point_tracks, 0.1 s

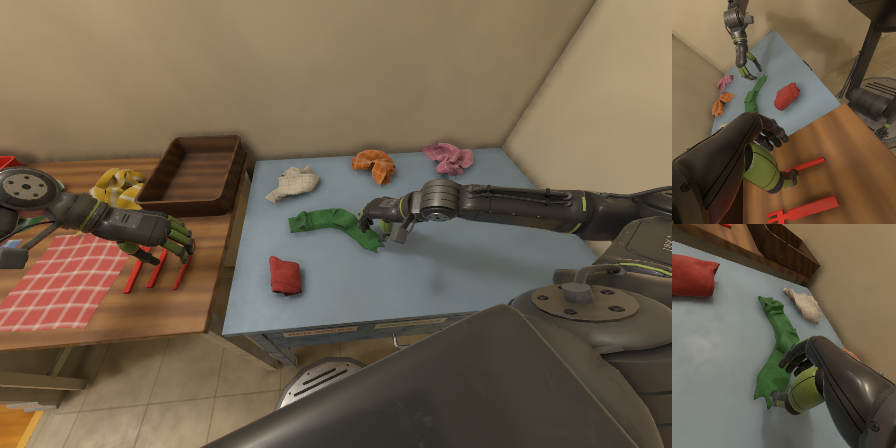R 99 25 619, -3 60 80, -74 -55 38, 36, tips 15 21 125, 21 72 125, 4 72 126, -13 73 122, -28 74 109. L -359 75 500, 0 62 78, -99 12 -10, 44, tips 15 -17 124, 21 -76 126, 4 -76 125, -13 -77 122, -28 -79 109. Base. Head -22 52. Camera 1374, 0 -61 -79
0: (380.5, 202.2, 0.523)
1: (380.6, 238.4, 0.608)
2: (363.8, 226.7, 0.630)
3: (0.015, 0.021, 0.125)
4: (0.021, 0.072, 0.125)
5: (0.004, 0.072, 0.126)
6: (-0.013, 0.073, 0.122)
7: (-0.028, 0.074, 0.109)
10: (130.1, 223.0, 0.406)
11: (152.6, 259.8, 0.497)
12: (184.0, 255.8, 0.503)
13: (0.015, -0.017, 0.124)
14: (0.021, -0.076, 0.126)
15: (0.004, -0.076, 0.125)
16: (-0.013, -0.077, 0.122)
17: (-0.028, -0.079, 0.109)
base: (0.000, 0.000, 0.000)
head: (-0.384, 0.909)

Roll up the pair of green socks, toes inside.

0: (380.6, 204.0, 0.527)
1: (380.7, 239.8, 0.612)
2: (364.0, 228.1, 0.633)
6: (-0.012, 0.073, 0.122)
10: (130.0, 223.1, 0.406)
11: (152.4, 259.9, 0.497)
12: (184.0, 255.8, 0.503)
head: (-0.382, 0.909)
